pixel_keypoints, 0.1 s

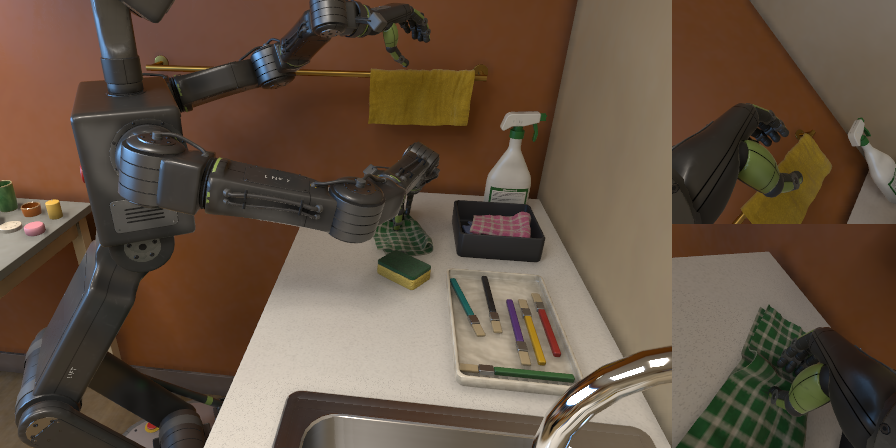R 141 -5 1226, -1 89 46, -18 -46 87, 28, tips 15 25 124, 21 68 125, 4 68 125, -12 70 122, -27 71 109. L 163 -367 1050, 54 48 69, -60 79 -8, 52, tips 15 -14 124, 21 -80 125, 4 -81 125, -12 -81 122, -27 -82 109. Base. Camera 1483, 0 -89 -46

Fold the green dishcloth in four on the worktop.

R559430502558504504553493498t500509499i500496500m500497500r500494500l500494500 L550171500565259500587216500t500500500i500500500m500500500r500500500l500500500 B500500500
